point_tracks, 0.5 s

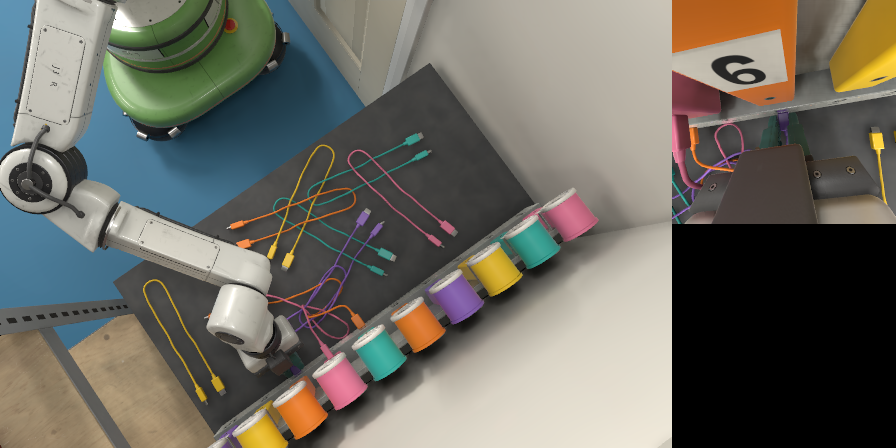R -81 255 1051, 30 52 80, -82 57 -6, 15. Base. Camera 1124, 0 -10 -100
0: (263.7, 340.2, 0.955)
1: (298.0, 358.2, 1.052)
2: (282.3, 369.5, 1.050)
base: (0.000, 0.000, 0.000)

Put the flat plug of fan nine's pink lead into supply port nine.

0: (262.9, 339.0, 0.953)
1: (299.8, 354.9, 1.051)
2: (279.1, 369.8, 1.048)
